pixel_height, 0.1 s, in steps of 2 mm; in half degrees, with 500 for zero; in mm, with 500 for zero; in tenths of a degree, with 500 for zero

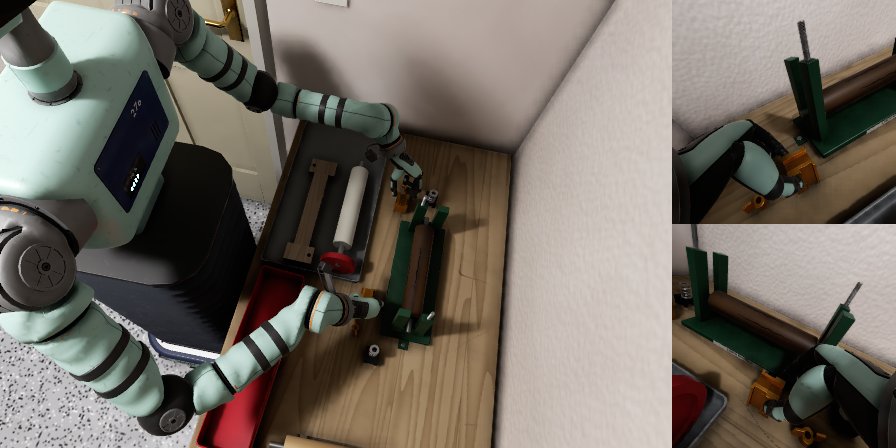R 87 969 286, 9 90 42, 97 1 -22, 17, tips 13 19 104, 13 60 105, 6 38 53. L 187 969 558, -11 90 -42, -97 -1 23, 17, tips 11 -20 104, 12 -61 105, 5 -38 53. Base. Camera 1795, 2 90 44, 100 -2 0

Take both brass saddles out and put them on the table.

R366300413500500500502t500499500i500502500m500500500 L402194413500500500502t500501500i500498500m500500501 B500500500
